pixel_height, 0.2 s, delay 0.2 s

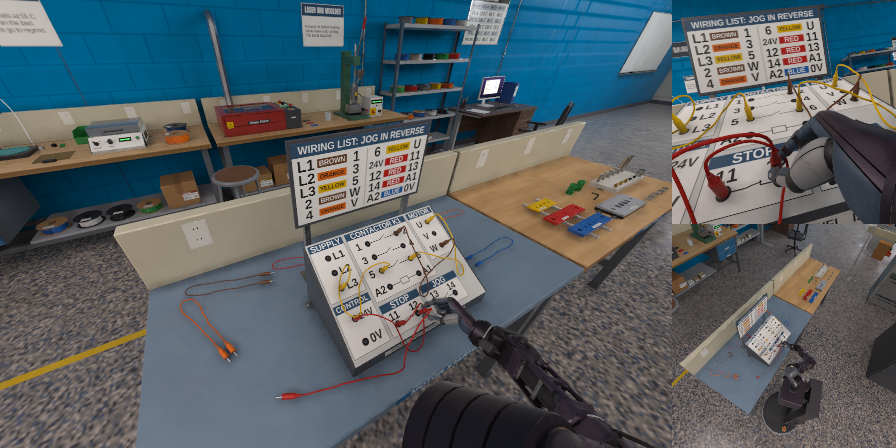R 240 575 412, -85 45 27, 8 -41 91, 2, tips 12 29 104, 14 50 106, 6 38 53, -8 36 47, -18 35 43. Base. Head -43 35. Camera 670, 0 58 82, 100 0 0

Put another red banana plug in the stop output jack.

R424311089500500500498t501511496i501489496m500499501r500499501l500500500 B500500500 E501500
